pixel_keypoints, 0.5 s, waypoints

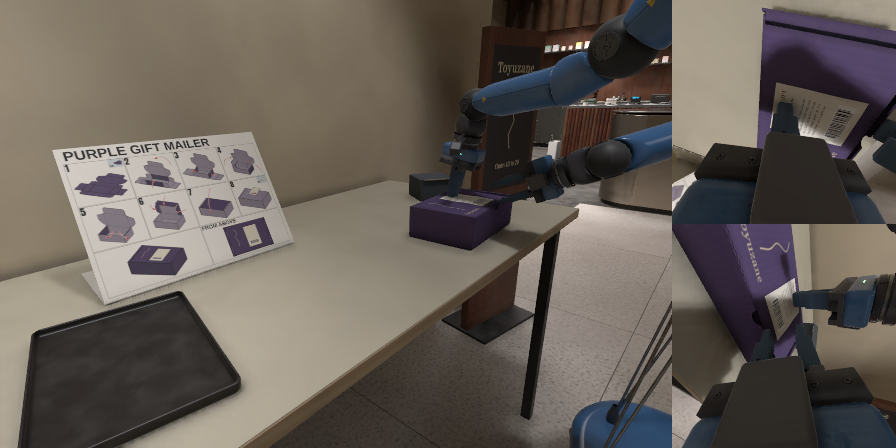R 406 -80 942, -65 23 72, -33 -94 0, 33. L 308 -85 1016, -11 89 44, 72 38 -58, 0. Base. Camera 335, -3 -95 -31

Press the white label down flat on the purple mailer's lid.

R741416546693457542685424542 L637380480629450478620446483 B500500500
